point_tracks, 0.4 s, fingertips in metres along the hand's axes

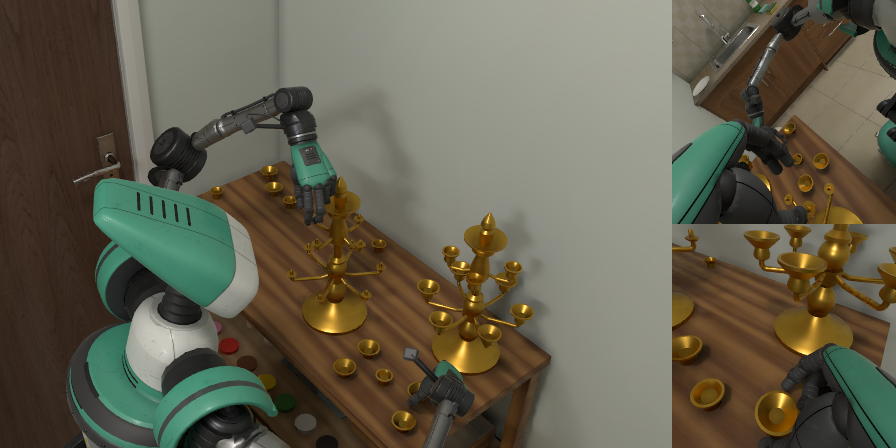R 174 339 1717, -43 49 76, 58 -50 64, 34, tips 15 13 125, 15 80 125, 6 44 74, -10 40 66, -21 39 60. L -59 -27 1685, -3 79 61, -42 -56 71, 40, tips 15 -19 125, 24 -74 126, 6 -75 126, -10 -41 66, -21 -39 60. Base. Camera 1336, 4 -79 -61
0: (451.5, 368.0, 1.625)
1: (413.2, 397.3, 1.699)
2: (426.9, 380.6, 1.734)
3 thumb: (0.015, 0.013, 0.125)
4 index: (0.015, 0.080, 0.125)
5 middle: (0.006, 0.044, 0.074)
6 ring: (-0.010, 0.040, 0.066)
7 little: (-0.021, 0.039, 0.060)
10: (305.9, 159.4, 1.612)
11: (299.6, 201.4, 1.707)
12: (311.3, 218.1, 1.664)
13 thumb: (0.015, -0.019, 0.125)
14 index: (0.024, -0.074, 0.126)
15 middle: (0.006, -0.075, 0.126)
16 ring: (-0.010, -0.041, 0.066)
17 little: (-0.021, -0.039, 0.060)
base: (0.000, 0.000, 0.000)

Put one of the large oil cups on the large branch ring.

0: (451.1, 368.8, 1.626)
1: (415.6, 394.8, 1.707)
2: (424.1, 384.5, 1.729)
3 thumb: (0.015, 0.020, 0.124)
4 index: (0.015, 0.071, 0.125)
5 middle: (0.006, 0.043, 0.073)
6 ring: (-0.010, 0.040, 0.065)
7 little: (-0.021, 0.039, 0.059)
10: (305.8, 159.3, 1.612)
11: (299.4, 201.4, 1.707)
12: (311.3, 218.1, 1.663)
13 thumb: (0.016, -0.019, 0.125)
15 middle: (0.006, -0.074, 0.126)
16 ring: (-0.010, -0.041, 0.065)
